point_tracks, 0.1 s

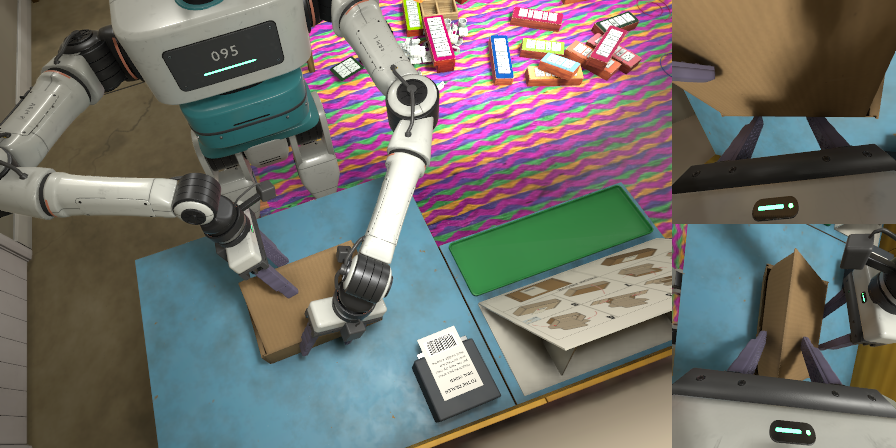R -97 99 830, 41 52 74, 30 69 -66, 65. L -19 232 850, -25 58 77, 91 -13 40, 80. Base. Camera 917, -9 -44 -89
0: (249.1, 243.9, 0.741)
1: (279.3, 258.0, 0.858)
2: (289.5, 292.2, 0.802)
10: (341.7, 315.9, 0.757)
11: (348.1, 335.3, 0.870)
12: (301.5, 347.5, 0.830)
base: (0.000, 0.000, 0.000)

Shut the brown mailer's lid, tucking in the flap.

0: (251.2, 245.4, 0.763)
1: (281.0, 262.0, 0.878)
2: (290.5, 294.2, 0.819)
10: (341.5, 315.7, 0.757)
11: (347.9, 335.1, 0.870)
12: (301.3, 347.3, 0.830)
